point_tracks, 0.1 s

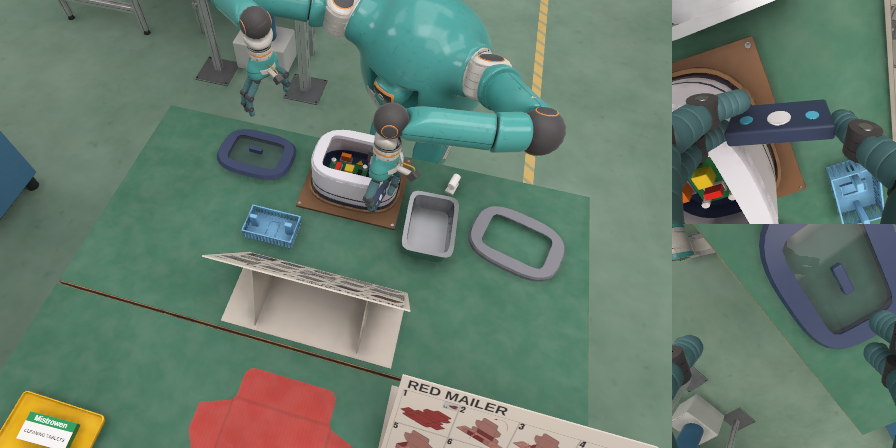R -186 -344 1291, 0 51 86, -75 57 -34, 109, tips 0 -63 145, 12 62 146, -12 62 147. L 107 -67 1139, -2 60 80, -58 64 -50, 58, tips 0 39 145, 12 -30 146, -12 -43 147. Base. Camera 1100, 0 -52 -86
0: (261.1, 61.6, 1.188)
1: (285.3, 86.0, 1.313)
2: (247.8, 108.5, 1.268)
3: (0.000, -0.063, 0.145)
4: (0.012, 0.062, 0.146)
5: (-0.012, 0.062, 0.147)
10: (384.4, 159.9, 1.042)
11: (370.4, 205.1, 1.119)
12: (387.7, 185.3, 1.158)
13: (0.000, 0.039, 0.145)
14: (0.012, -0.030, 0.146)
15: (-0.012, -0.043, 0.147)
base: (0.000, 0.000, 0.000)

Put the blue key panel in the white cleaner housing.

0: (261.9, 61.5, 1.187)
1: (285.9, 85.9, 1.312)
2: (248.5, 108.4, 1.267)
3: (0.000, -0.064, 0.145)
5: (-0.012, 0.063, 0.146)
10: (385.2, 160.2, 1.042)
11: (372.6, 203.7, 1.122)
12: (387.0, 187.2, 1.154)
13: (0.000, 0.035, 0.145)
14: (0.012, -0.034, 0.147)
15: (-0.012, -0.034, 0.147)
base: (-0.008, 0.025, -0.061)
